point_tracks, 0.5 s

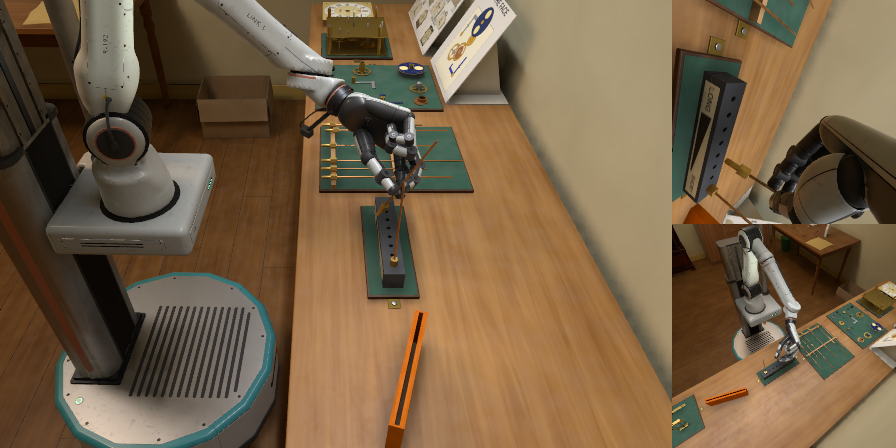R 115 -71 957, 20 86 -48, 93 -1 36, 0, tips 21 56 177, 33 75 179, 9 76 178, -15 61 79, -31 59 72. Base. Camera 743, 1 -74 -67
0: (380.9, 135.9, 1.014)
1: (391.4, 185.1, 0.953)
2: (400.8, 185.2, 0.961)
3: (0.021, 0.056, 0.177)
4: (0.033, 0.075, 0.179)
5: (0.009, 0.076, 0.178)
6: (-0.015, 0.061, 0.079)
7: (-0.031, 0.059, 0.072)
base: (0.000, 0.000, 0.000)

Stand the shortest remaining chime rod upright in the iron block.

0: (390.5, 164.9, 1.009)
1: (391.9, 206.7, 0.925)
2: (402.7, 207.2, 0.927)
3: (0.023, 0.071, 0.172)
4: (0.032, 0.067, 0.176)
5: (0.008, 0.069, 0.175)
6: (-0.015, 0.062, 0.079)
7: (-0.030, 0.059, 0.072)
